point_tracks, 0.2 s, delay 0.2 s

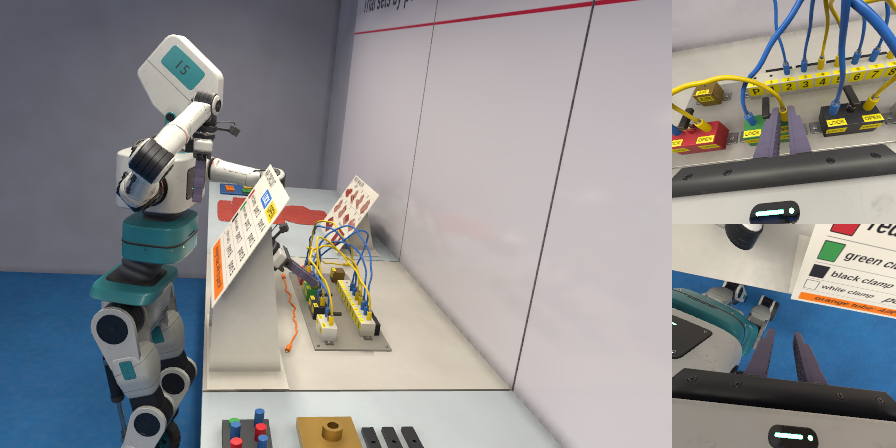R -390 -78 1678, -16 96 24, 23 28 -93, 32. L -75 186 1939, 74 60 32, 19 27 -94, 12. Base. Camera 752, 11 -96 -25
0: (200.5, 153.0, 1.648)
1: (195.9, 193.1, 1.702)
2: (196.2, 197.4, 1.654)
10: (283.7, 259.0, 1.901)
11: (312.8, 282.1, 1.924)
12: (311.2, 278.5, 1.955)
base: (0.000, 0.000, 0.000)

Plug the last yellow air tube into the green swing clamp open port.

0: (200.3, 153.0, 1.648)
1: (195.8, 193.0, 1.702)
2: (196.0, 197.3, 1.653)
10: (283.5, 258.3, 1.900)
11: (312.9, 282.0, 1.918)
12: (310.8, 277.1, 1.959)
